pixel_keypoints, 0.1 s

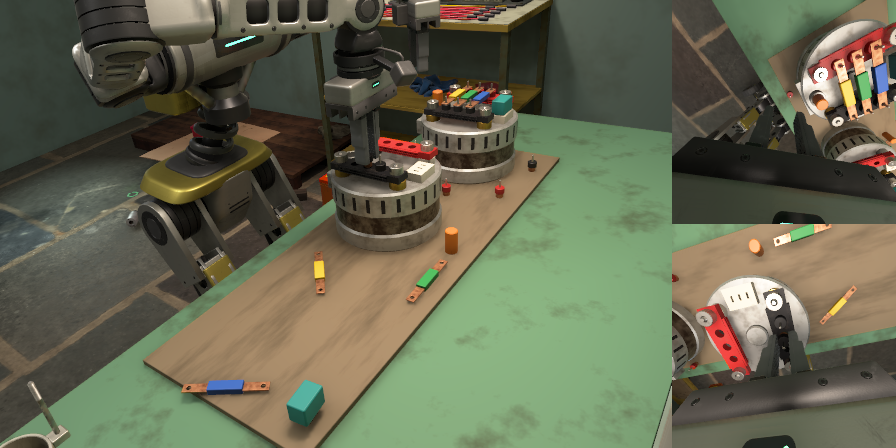R 46 -106 826, 11 85 52, -60 47 -65, 15. L 161 -314 1080, 10 85 51, 21 48 -85, 29. Base. Camera 1338, -10 -85 -52

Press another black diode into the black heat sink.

R523284506534397500526404511 L580161500586263498576253502
